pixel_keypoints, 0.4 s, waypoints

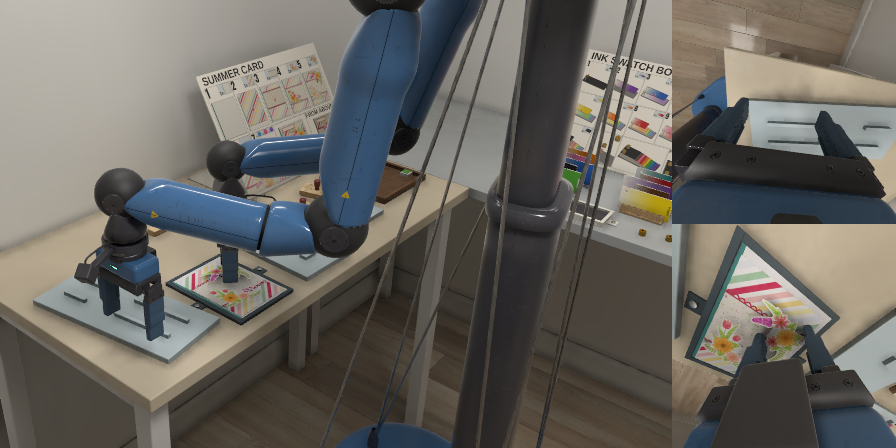R -206 84 1481, -5 88 48, -19 -48 86, 54. L -327 151 1236, -5 88 47, -80 -32 51, 94. Base. Camera 810, 5 -88 -48

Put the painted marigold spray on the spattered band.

R392481500394584494392544506 B500500500
